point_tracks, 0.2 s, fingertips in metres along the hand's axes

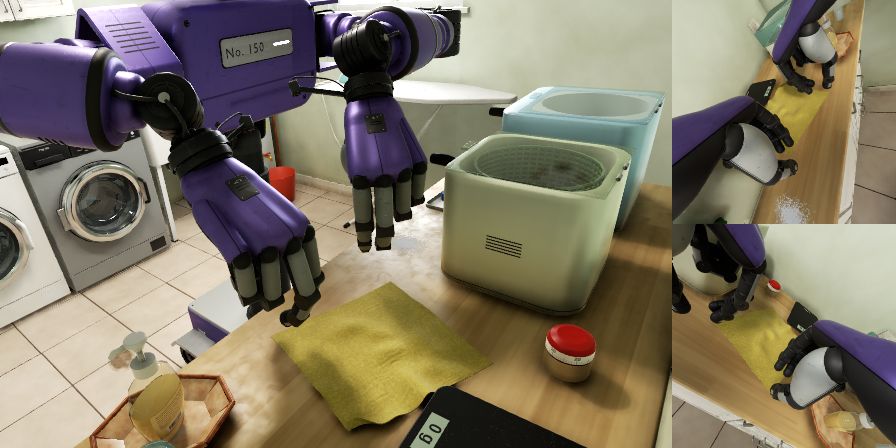R -89 124 724, 5 88 48, 78 27 -57, 30, tips 26 54 218, 41 110 220, 11 110 219, -17 70 115, -38 69 104. L 65 14 854, 9 84 54, -11 -53 84, 30, tips 26 -54 218, 41 -110 220, 11 -110 219, -17 -70 115, -37 -68 104. Camera 515, -7 -88 -47
0: (271.4, 235.9, 0.667)
1: (269.4, 294.4, 0.739)
2: (291.4, 305.8, 0.710)
3 thumb: (0.026, 0.054, 0.218)
4 index: (0.041, 0.110, 0.220)
5 middle: (0.011, 0.110, 0.219)
6 ring: (-0.017, 0.070, 0.115)
7 little: (-0.038, 0.069, 0.104)
10: (366.1, 173.6, 0.790)
11: (366.8, 223.2, 0.875)
12: (371.5, 237.5, 0.833)
13 thumb: (0.026, -0.054, 0.218)
14 index: (0.041, -0.110, 0.220)
15 middle: (0.011, -0.110, 0.219)
16 ring: (-0.017, -0.070, 0.115)
17 little: (-0.037, -0.068, 0.104)

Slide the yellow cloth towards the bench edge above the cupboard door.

0: (272.0, 237.0, 0.666)
1: (268.8, 294.4, 0.739)
2: (291.1, 306.3, 0.711)
3 thumb: (0.026, 0.053, 0.218)
4 index: (0.041, 0.111, 0.219)
6 ring: (-0.017, 0.071, 0.116)
7 little: (-0.037, 0.069, 0.104)
10: (375.2, 189.4, 0.768)
11: (373.0, 240.5, 0.851)
12: (380.2, 255.0, 0.808)
13 thumb: (0.027, -0.053, 0.218)
15 middle: (0.011, -0.110, 0.220)
